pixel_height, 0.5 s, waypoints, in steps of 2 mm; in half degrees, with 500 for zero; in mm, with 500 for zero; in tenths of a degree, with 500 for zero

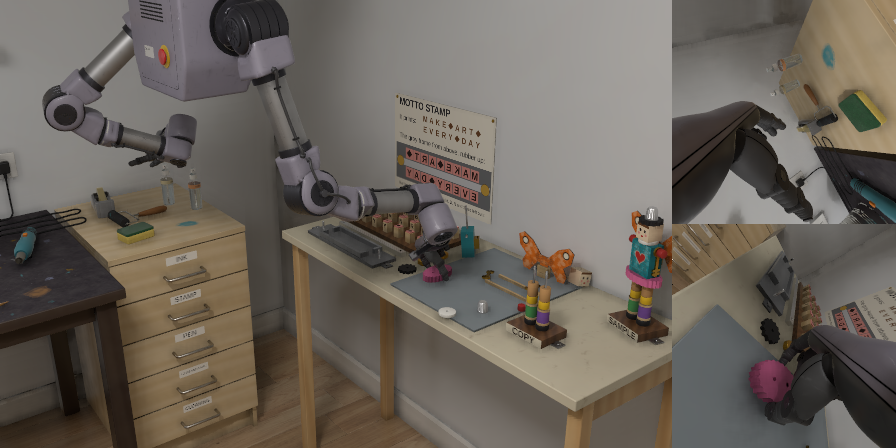R 232 820 1744, 36 91 21, -38 -6 92, 34, tips 15 12 124, 23 77 126, 5 43 74, -11 40 66, -27 38 59. L -570 631 2112, -90 42 10, -22 -24 -95, 96, tips 15 12 123, 26 -105 124, 5 -106 125, -16 -106 122, -40 -102 103. Base. Camera 1643, -1 37 93, 100 3 0

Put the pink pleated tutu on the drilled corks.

R449257436500527500482t502530494i498470491m500500495r500500495l500500497 L142161506 B500500500
